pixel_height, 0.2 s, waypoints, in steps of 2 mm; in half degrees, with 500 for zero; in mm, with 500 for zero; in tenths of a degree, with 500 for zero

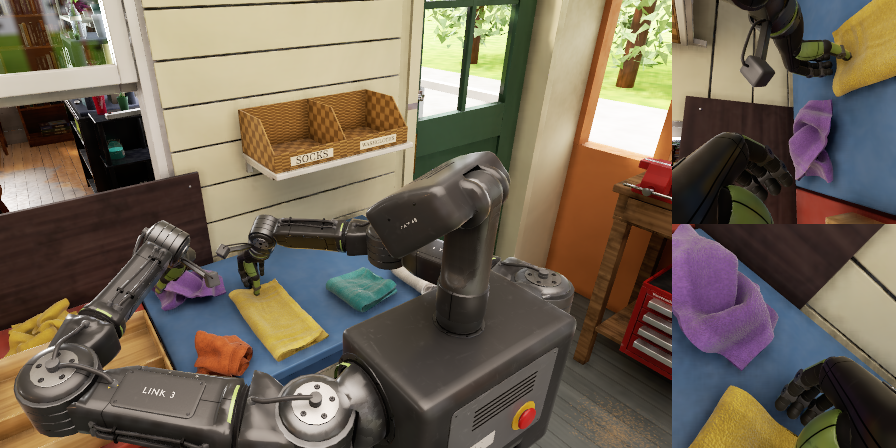R -237 710 1007, 4 100 -6, -54 7 84, 38, tips 15 20 124, 21 73 125, 4 74 125, -12 74 122, -28 76 109. L -379 569 829, -56 81 14, -25 0 -97, 38, tips 15 -20 124, 21 -73 125, 4 -73 125, -12 -74 122, -28 -76 109. Base. Camera 1536, -1 46 89, 100 2 0

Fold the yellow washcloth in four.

R251285413500500500501t500500500i500500500m500500500l500500500 L166281483500500500501t500500500i500500500m500500500r500500500l500500500 B500500500
